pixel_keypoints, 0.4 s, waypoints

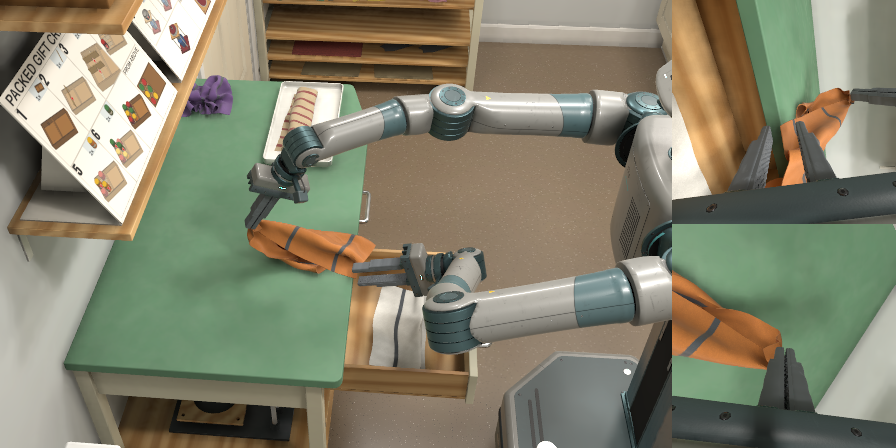R -194 -5 1852, -49 61 63, -85 -17 -49, 2. L 58 119 1891, -93 9 37, -31 -73 -61, 34. Base. Camera 2195, -2 -73 -69

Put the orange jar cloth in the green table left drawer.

R438446500421497501410494499 L569566501517561501525584500 B500500500
